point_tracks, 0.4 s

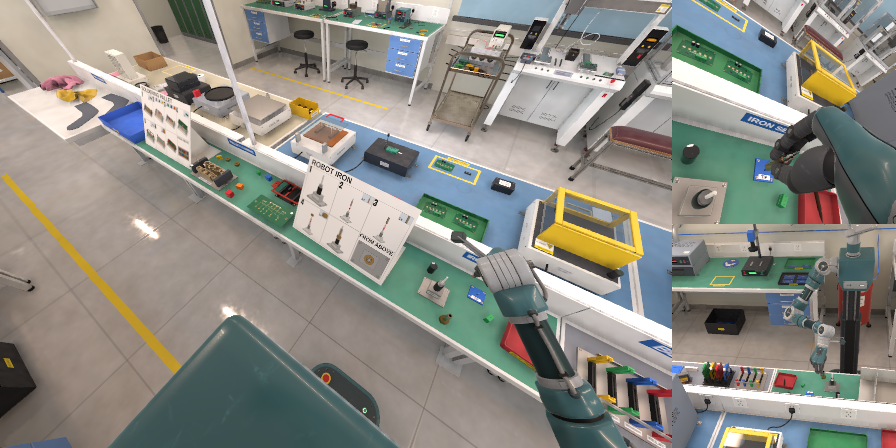R 399 132 622, 5 56 83, 79 -53 30, 1, tips 15 39 124, 24 53 125, 7 56 125, -10 41 57, -22 41 52. Base. Camera 755, 0 -60 -80
0: (503.7, 251.1, 0.522)
1: (476.6, 273.0, 0.618)
2: (481.2, 268.4, 0.625)
3: (0.015, 0.039, 0.124)
4: (0.024, 0.053, 0.125)
5: (0.007, 0.056, 0.125)
6: (-0.010, 0.041, 0.057)
7: (-0.022, 0.041, 0.052)
base: (0.000, 0.000, 0.000)

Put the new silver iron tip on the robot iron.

0: (476.3, 247.6, 0.520)
1: (453.6, 270.0, 0.617)
2: (458.1, 265.7, 0.623)
3: (0.017, 0.048, 0.121)
4: (0.023, 0.049, 0.124)
5: (0.006, 0.051, 0.123)
6: (-0.011, 0.043, 0.055)
7: (-0.021, 0.042, 0.051)
